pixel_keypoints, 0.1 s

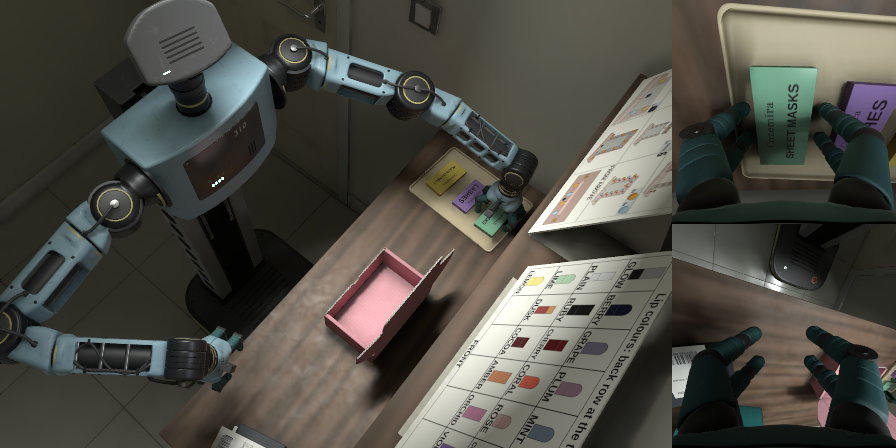R -229 279 1140, 11 23 97, 35 -92 18, 45, tips 19 -31 131, 19 31 131, -19 31 131, -19 -31 131. L 426 -26 1467, 1 46 89, -75 -59 31, 70, tips 19 43 131, 19 -43 131, -19 -43 131, -19 43 131. Base. Camera 2151, -1 -46 -89

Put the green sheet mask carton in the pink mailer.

R370700500383724500396674500i500500500m500500500r500500500 L670449500646471499671498501t500495500i500505500m500504500r500494500 B500500500
